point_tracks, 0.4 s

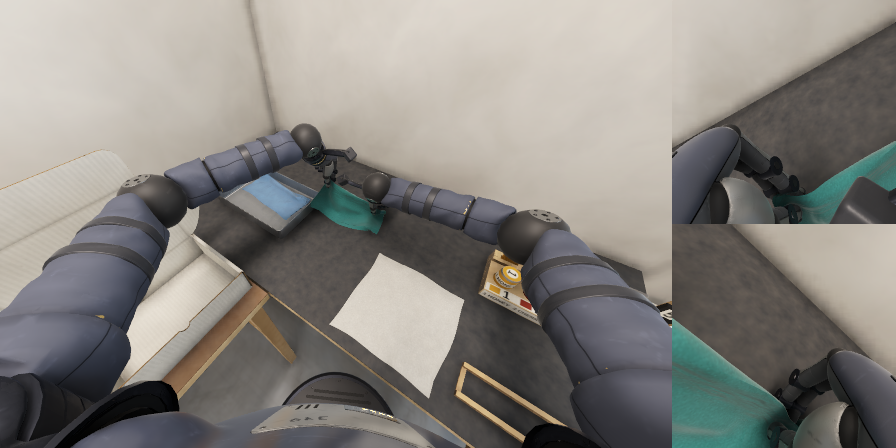R 134 -43 768, 0 63 77, 45 -69 57, 0, tips 16 42 122, 23 57 124, 6 57 124, -10 42 56, -22 41 51. L -21 -134 716, 0 64 76, -32 72 -61, 0, tips 14 -38 124, 25 -48 125, 6 -50 125, -10 -43 56, -22 -42 51. Base. Head 5 50. Camera 1436, 0 -64 -77
0: (379.4, 183.3, 0.675)
1: (373.1, 212.3, 0.762)
2: (375.1, 208.4, 0.774)
3: (0.016, 0.042, 0.122)
4: (0.023, 0.057, 0.124)
5: (0.006, 0.057, 0.124)
6: (-0.010, 0.042, 0.056)
7: (-0.022, 0.041, 0.051)
10: (327.5, 147.2, 0.625)
11: (327.4, 183.0, 0.710)
12: (329.5, 179.2, 0.723)
13: (0.014, -0.038, 0.124)
14: (0.025, -0.048, 0.125)
15: (0.006, -0.050, 0.125)
16: (-0.010, -0.043, 0.056)
17: (-0.022, -0.042, 0.051)
base: (0.000, 0.000, 0.000)
head: (0.086, 0.871)

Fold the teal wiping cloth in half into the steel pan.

0: (379.4, 183.4, 0.676)
1: (372.9, 212.7, 0.762)
2: (375.3, 208.1, 0.775)
3: (0.015, 0.038, 0.123)
4: (0.023, 0.056, 0.125)
5: (0.006, 0.057, 0.125)
6: (-0.010, 0.042, 0.059)
7: (-0.021, 0.041, 0.054)
13: (0.017, -0.058, 0.117)
14: (0.021, -0.040, 0.121)
15: (0.005, -0.041, 0.120)
17: (-0.021, -0.042, 0.051)
head: (0.088, 0.872)
